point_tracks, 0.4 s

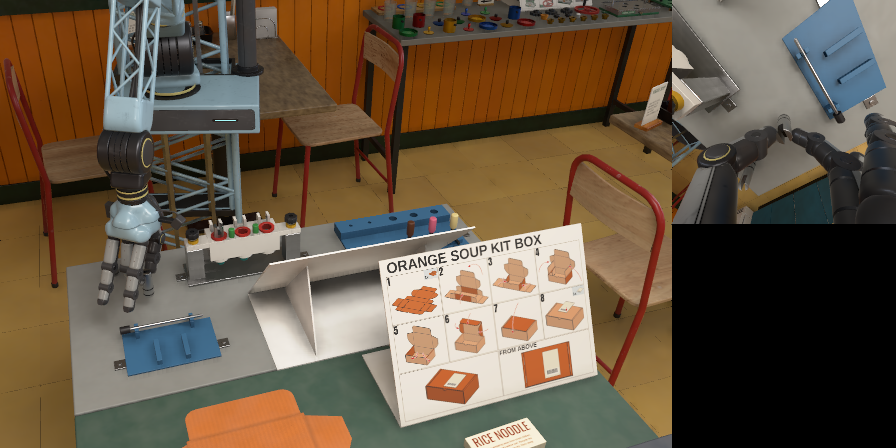R -395 96 1443, -3 84 55, -30 52 -80, 16, tips 0 -21 176, 30 109 169, 0 18 177, -30 105 172. Base. Camera 1786, 3 -83 -55
0: (136.2, 221.0, 1.377)
1: (148.3, 264.6, 1.457)
2: (139.2, 274.6, 1.428)
3: (0.000, -0.021, 0.176)
4: (0.030, 0.109, 0.169)
5: (0.000, 0.018, 0.177)
6: (-0.030, 0.105, 0.172)
base: (0.000, 0.000, 0.000)

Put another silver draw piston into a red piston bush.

0: (158.2, 188.2, 1.371)
1: (165.9, 235.4, 1.446)
2: (163.7, 241.4, 1.428)
3: (0.000, -0.010, 0.172)
4: (0.030, 0.100, 0.175)
5: (0.000, 0.002, 0.172)
6: (-0.030, 0.109, 0.169)
